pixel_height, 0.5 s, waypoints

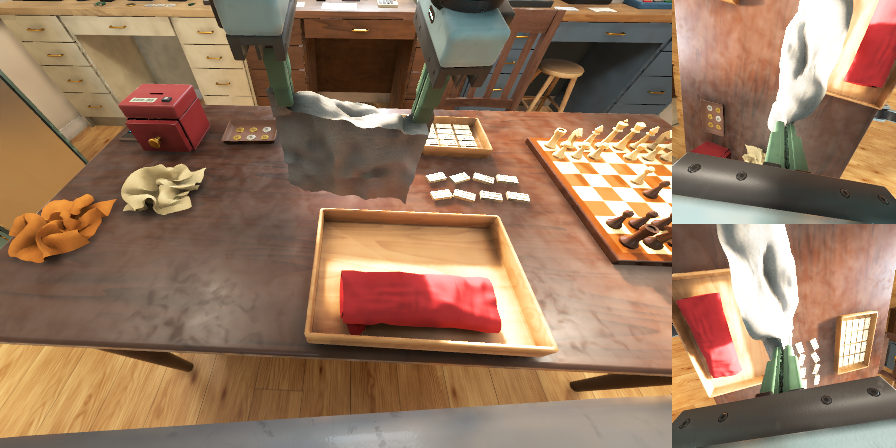R 112 165 316, 1 97 23, -4 -23 97, 2. L -64 145 320, 1 97 23, -4 23 -97, 2. Base. Head -3 52. Camera 424, 0 79 62, 100 0 0

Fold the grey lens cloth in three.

R347102255506495499499 L213084276506500500499
